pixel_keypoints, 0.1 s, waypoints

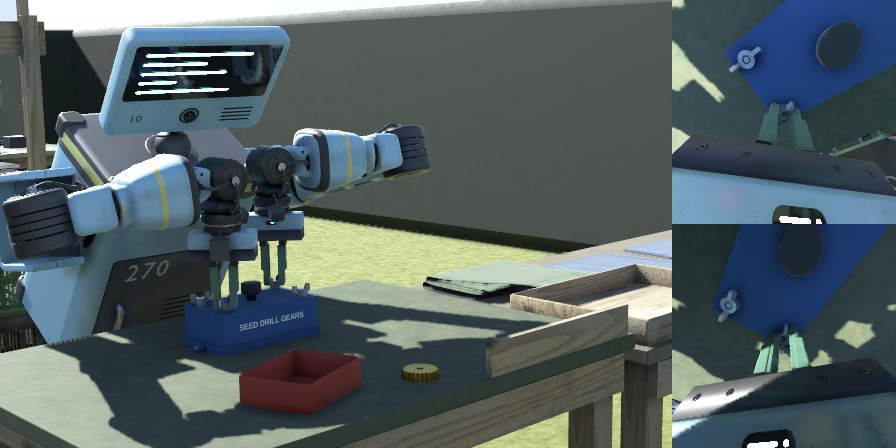R -186 130 1843, 2 99 17, 100 -2 -5, 16. L -113 99 2006, 3 99 15, -100 2 7, 16. Base. Camera 490, -2 -99 -15

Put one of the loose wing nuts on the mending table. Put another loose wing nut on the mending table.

R386508500383614498395611502 L436482500432578498444577502 B500500500
